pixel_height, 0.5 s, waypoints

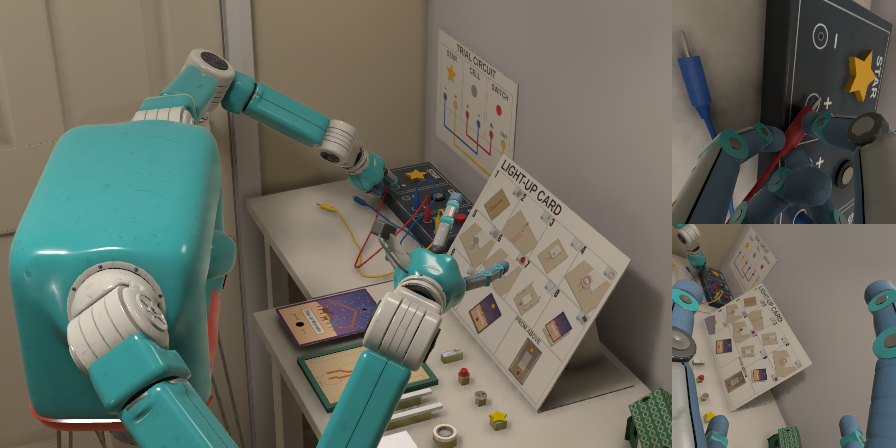R 123 727 1199, 30 11 95, 94 12 -31, 126, tips 0 -73 123, 72 0 123, 0 72 123, -72 0 123. L 84 1118 2100, 48 76 44, 10 -55 83, 0, tips 0 25 123, 8 0 123, 0 17 79, -9 0 122. Base. Camera 1159, -1 50 87, 100 2 0

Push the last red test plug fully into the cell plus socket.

R444252432 L383184056t500500500i494500497m500500501r506500497
